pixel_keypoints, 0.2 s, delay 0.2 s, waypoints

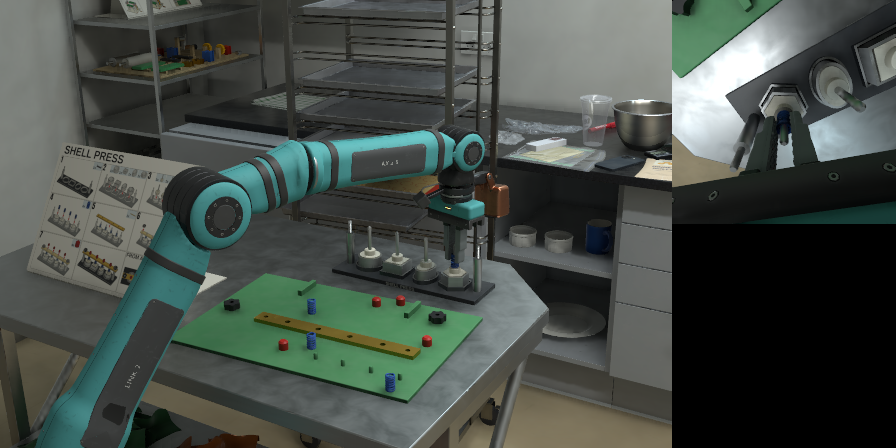R 242 63 1884, 2 94 34, -66 -24 71, 15. Camera 799, -3 -94 -35

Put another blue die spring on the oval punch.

R618462500624549499609541502
